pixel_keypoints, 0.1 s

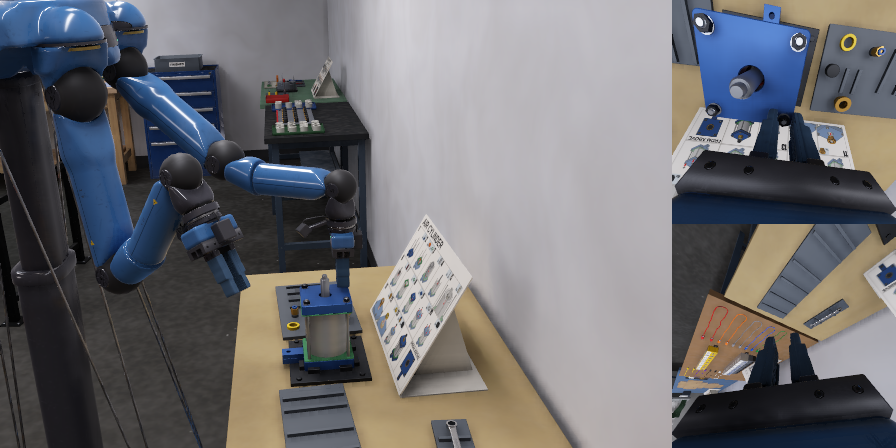R -177 111 1281, 44 90 -2, 59 -27 76, 19. L 16 128 1663, 3 94 33, -7 -32 94, 19. Base. Camera 843, -3 -95 -32

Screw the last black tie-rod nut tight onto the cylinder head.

R371501500 L504508500501577499510585501 B500500500
